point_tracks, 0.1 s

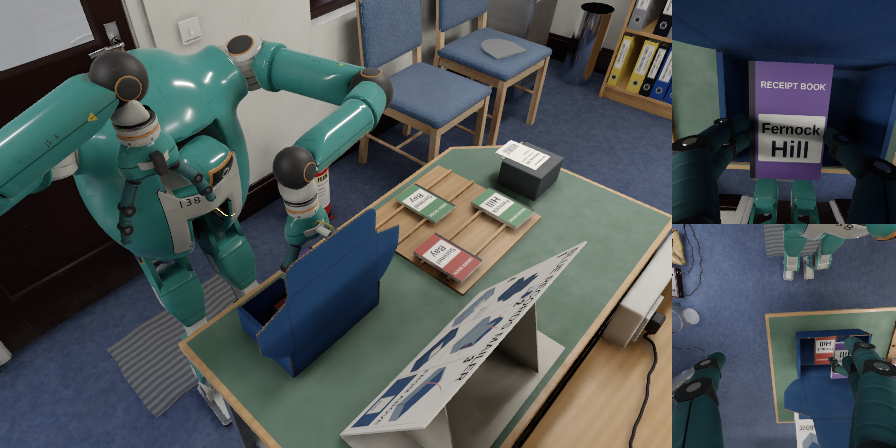R -274 -19 814, 4 73 69, 71 -50 49, 126, tips 0 -75 146, 12 74 147, -12 74 147. L -40 88 978, 13 78 62, -71 51 -50, 76, tips 0 51 145, 12 -43 146, -12 -43 147. Base. Camera 847, -4 -73 -69
0: (144.8, 150.4, 0.732)
1: (126.0, 234.2, 0.778)
2: (204.4, 190.0, 0.850)
3: (0.000, -0.075, 0.146)
4: (0.012, 0.074, 0.147)
5: (-0.012, 0.074, 0.147)
10: (304.6, 220.0, 0.904)
11: (296.3, 281.7, 0.954)
12: (332.0, 254.5, 1.002)
13: (0.000, 0.051, 0.145)
14: (0.012, -0.043, 0.146)
15: (-0.012, -0.043, 0.147)
base: (0.000, 0.000, 0.000)

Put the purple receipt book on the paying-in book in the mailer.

0: (144.7, 150.4, 0.732)
1: (126.0, 234.3, 0.778)
2: (204.4, 190.0, 0.850)
10: (292.7, 228.7, 0.889)
11: (287.8, 289.0, 0.942)
12: (319.1, 265.3, 0.982)
13: (0.000, 0.032, 0.144)
14: (0.012, -0.027, 0.145)
15: (-0.012, -0.028, 0.145)
